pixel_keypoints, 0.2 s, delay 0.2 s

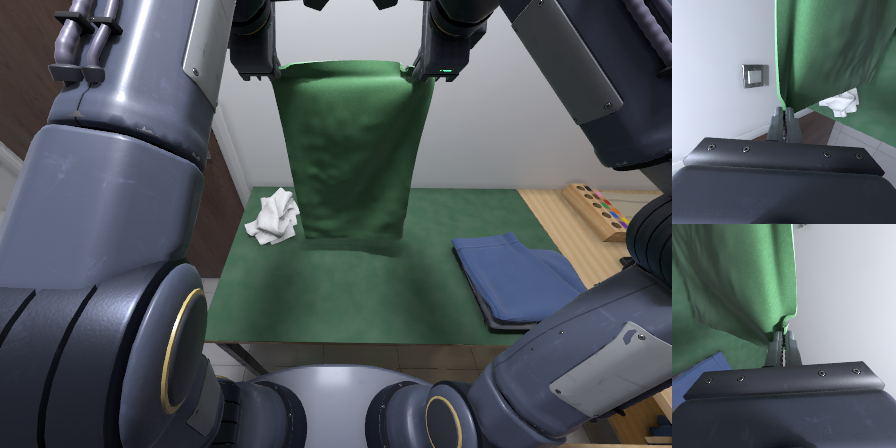R 141 -261 411, 1 -10 99, 2 -99 -10, 4. L -106 -264 416, 1 -10 100, -1 100 10, 3. Base. Head 0 49. Camera 1462, 0 -66 -75

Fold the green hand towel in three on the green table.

R607212638579278598580262596 L426213636445277596445262595 B500500500
